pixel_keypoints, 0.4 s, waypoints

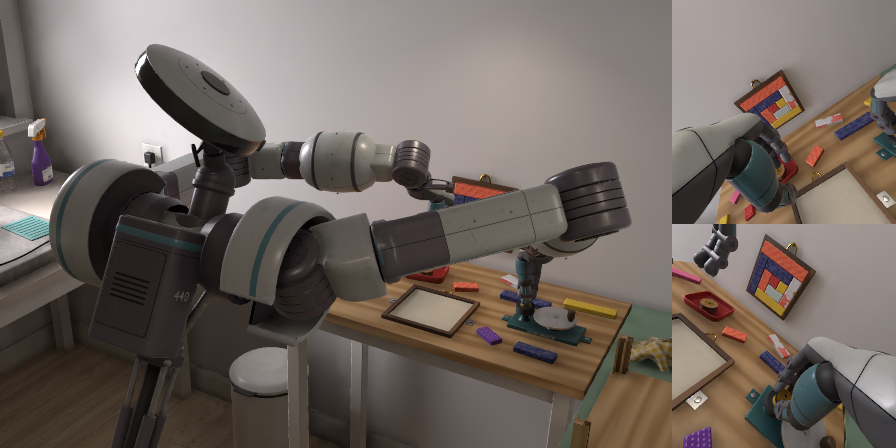R 453 168 1950, -1 91 41, 34 -38 86, 12, tips 20 42 153, 34 72 155, 8 76 154. L 248 32 2024, 0 92 40, -52 34 -78, 35, tips 22 -31 154, 33 -86 155, 9 -86 155. Base. Camera 1015, 1 -92 -40

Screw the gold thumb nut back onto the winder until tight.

R693536500686606503690601497t505526490i497486495m500489495 L601450500594525499604511501t500500500i500500500m500500500 B500500500
